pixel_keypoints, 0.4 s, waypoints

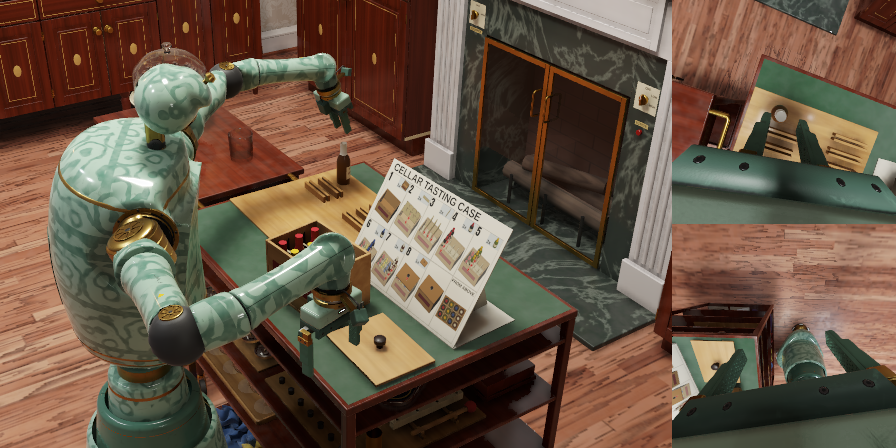R -8 231 1622, 0 86 52, -69 37 -62, 110. L 18 -282 2602, 27 69 67, 63 40 -67, 36. Base. Camera 2072, 0 -86 -51

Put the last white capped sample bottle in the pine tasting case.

R495610500519667500469717500 L494312507511365507500355507 B500500499
